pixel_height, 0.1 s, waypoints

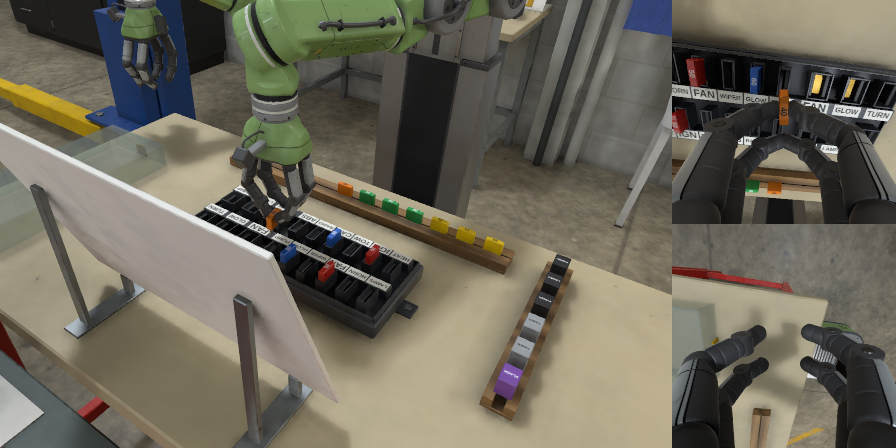R -383 414 1081, 0 100 0, 39 0 92, 32, tips 18 -24 146, 18 24 146, -18 24 146, -18 -24 146. L -67 428 619, 1 100 1, -89 0 46, 1, tips 19 8 145, 18 -9 146, -18 -4 145, -18 4 145. Base. Camera 530, 2 59 80, 100 -4 0

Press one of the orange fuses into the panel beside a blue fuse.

R153077117500501500501t500500500i500500500m500500500r500500500 L276219087498511501499t500462471i500552451m500547453r500453453 B500501501
